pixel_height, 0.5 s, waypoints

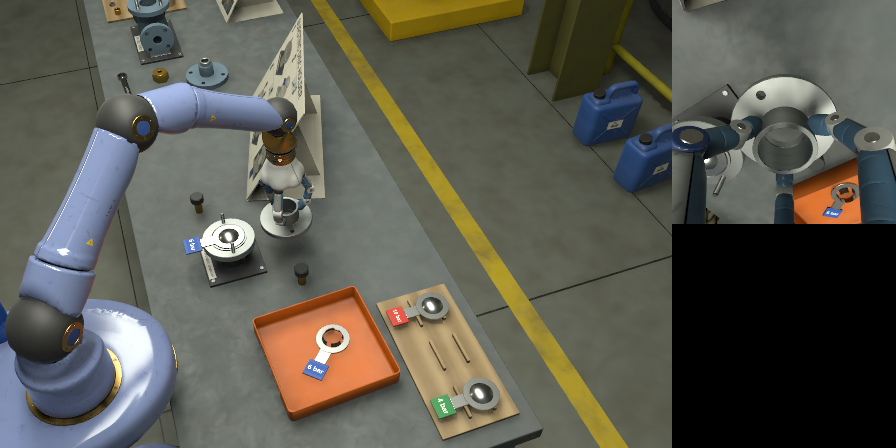R -114 1097 1077, 0 100 0, 76 0 -65, 49, tips 0 -31 145, 28 16 146, -30 18 146. Base. Camera 1222, 0 73 68, 100 0 0

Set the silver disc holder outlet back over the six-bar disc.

R241204165499500500485t500538478i453474462m548472461 B500500500
